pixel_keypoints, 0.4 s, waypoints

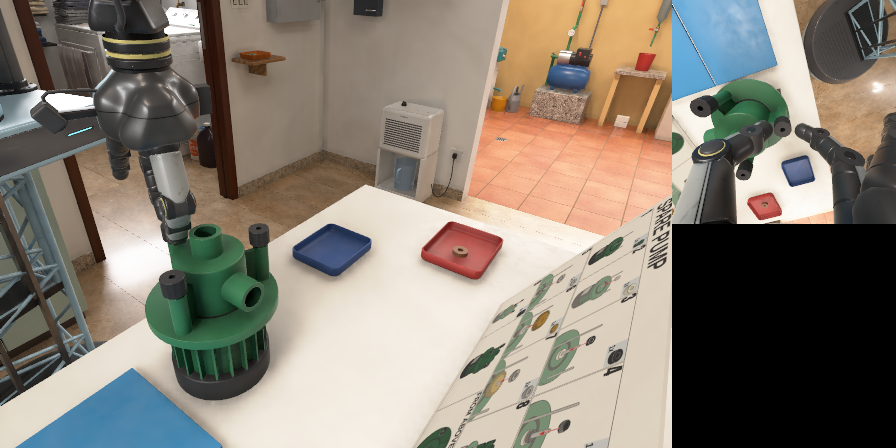R -204 -10 511, -6 84 54, -55 -48 69, 29, tips 0 -27 176, 30 125 157, 0 25 178, -30 124 157. Base. Camera 467, 3 -86 -51

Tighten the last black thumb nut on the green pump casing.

R316345500337498507329475495t500505500i500500501m500494500r500500500 B500500500
